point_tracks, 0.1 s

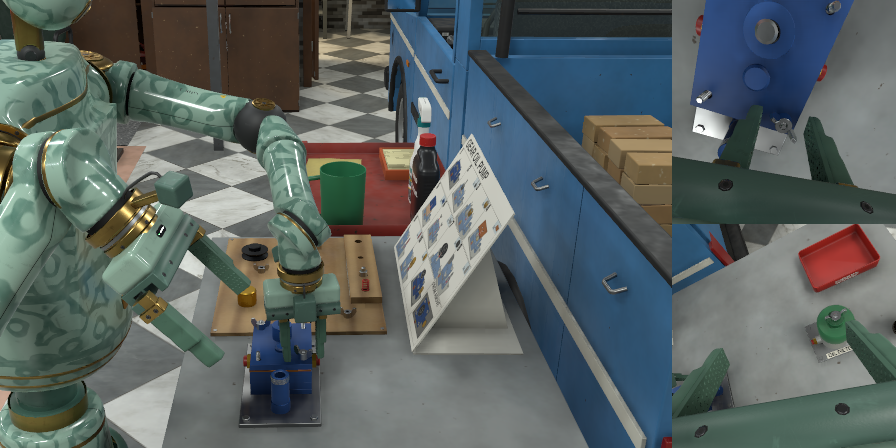R -114 92 826, 67 68 30, -12 50 -86, 110. L -51 197 1269, 1 91 42, 98 -8 15, 41. Base. Camera 763, 1 -92 -40
0: (133.7, 234.1, 0.790)
1: (236.9, 277.8, 0.881)
2: (205.9, 354.9, 0.770)
10: (300.2, 281.9, 1.219)
11: (321.6, 347.5, 1.274)
12: (283.0, 351.7, 1.264)
base: (0.000, 0.000, 0.000)

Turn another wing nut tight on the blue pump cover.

0: (133.6, 234.2, 0.789)
1: (236.8, 277.9, 0.881)
2: (205.8, 355.0, 0.770)
10: (299.8, 281.7, 1.218)
11: (308.6, 348.8, 1.270)
12: (295.4, 350.1, 1.267)
